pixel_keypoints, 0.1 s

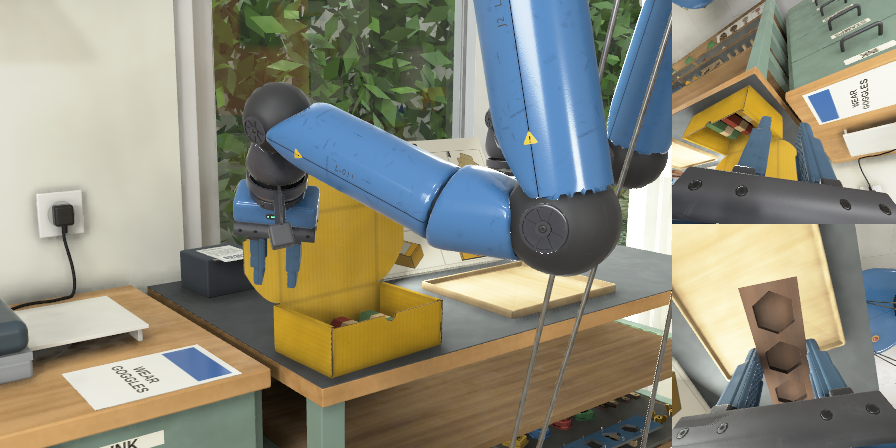R 306 31 1433, 1 98 20, 42 18 -89, 49. L -74 60 972, -6 78 63, -100 -10 3, 30. Base. Camera 1283, -1 -98 -19

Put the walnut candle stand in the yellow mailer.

R652427467639522464660533469 L441455500
